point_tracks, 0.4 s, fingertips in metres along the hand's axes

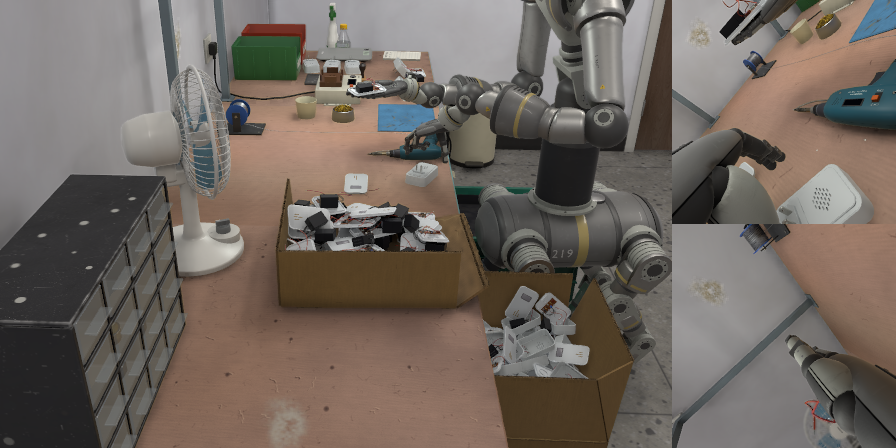R 95 -421 1917, -51 -62 -60, -80 59 7, 25, tips 47 87 62, 22 121 81, 3 129 85, -15 122 82, -33 103 72. L 231 -177 1810, -6 86 51, 86 30 -41, 81, tips 13 11 103, 20 -89 104, 6 -90 105, -9 -33 60, -18 -33 55. Camera 1533, -1 -88 -48
0: (390.6, 99.2, 1.988)
1: (376.7, 62.0, 1.915)
2: (363.2, 72.2, 1.918)
3 thumb: (0.047, 0.087, 0.062)
4 index: (0.022, 0.121, 0.081)
5 middle: (0.003, 0.129, 0.085)
6 ring: (-0.015, 0.122, 0.082)
7 little: (-0.033, 0.103, 0.072)
10: (431.6, 109.5, 1.749)
11: (443.9, 158.9, 1.790)
12: (407.9, 148.6, 1.831)
13 thumb: (0.013, 0.011, 0.103)
14 index: (0.020, -0.089, 0.104)
15 middle: (0.006, -0.090, 0.105)
16 ring: (-0.009, -0.033, 0.060)
17 little: (-0.018, -0.033, 0.055)

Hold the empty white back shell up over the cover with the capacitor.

0: (390.6, 99.2, 1.988)
1: (376.6, 62.0, 1.915)
2: (363.3, 72.1, 1.918)
3 thumb: (0.047, 0.088, 0.063)
4 index: (0.022, 0.122, 0.081)
5 middle: (0.003, 0.128, 0.086)
6 ring: (-0.014, 0.122, 0.082)
10: (430.4, 111.3, 1.752)
11: (442.9, 160.2, 1.793)
12: (407.8, 150.6, 1.834)
13 thumb: (0.012, 0.005, 0.105)
14 index: (0.020, -0.084, 0.105)
15 middle: (0.006, -0.085, 0.105)
16 ring: (-0.009, -0.033, 0.056)
17 little: (-0.017, -0.033, 0.050)
